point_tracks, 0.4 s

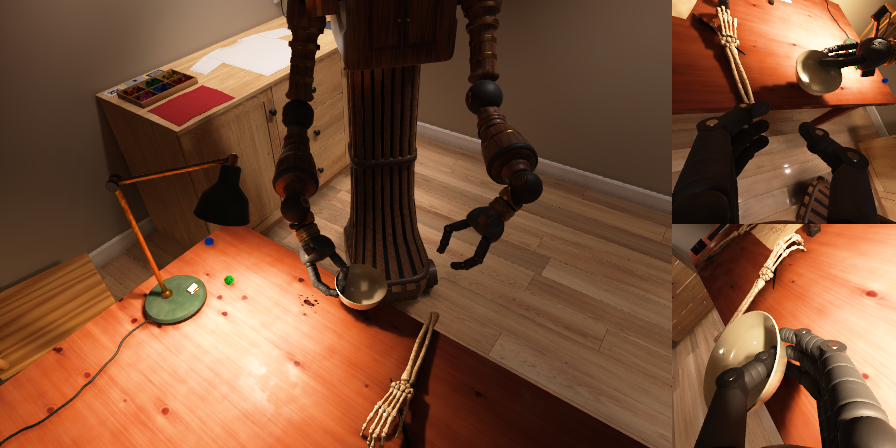R 3 165 1125, 46 88 -13, -88 47 6, 0, tips 0 -8 144, 23 2 145, 0 7 146, -23 3 144. L 279 78 1097, -69 70 19, -59 -70 41, 34, tips 0 27 145, 23 -25 147, 0 -25 147, -23 -25 147. Camera 955, -6 -75 -66
0: (314.4, 246.5, 1.140)
1: (339.7, 287.5, 1.124)
2: (332.6, 291.2, 1.125)
3: (0.000, -0.008, 0.144)
4: (0.023, 0.002, 0.145)
5: (0.000, 0.007, 0.146)
6: (-0.023, 0.003, 0.144)
10: (487.3, 220.5, 1.075)
11: (442.3, 247.0, 1.108)
12: (457.7, 263.2, 1.087)
13: (0.000, 0.027, 0.145)
14: (0.023, -0.025, 0.147)
15: (0.000, -0.025, 0.147)
16: (-0.023, -0.025, 0.147)

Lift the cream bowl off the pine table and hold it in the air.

0: (338.1, 238.5, 1.155)
1: (369.7, 274.0, 1.147)
2: (363.4, 278.7, 1.146)
3: (0.000, 0.014, 0.132)
4: (0.023, -0.005, 0.141)
5: (0.000, -0.007, 0.139)
6: (-0.023, -0.006, 0.140)
10: (487.2, 221.1, 1.074)
11: (442.1, 247.5, 1.108)
12: (457.6, 263.8, 1.086)
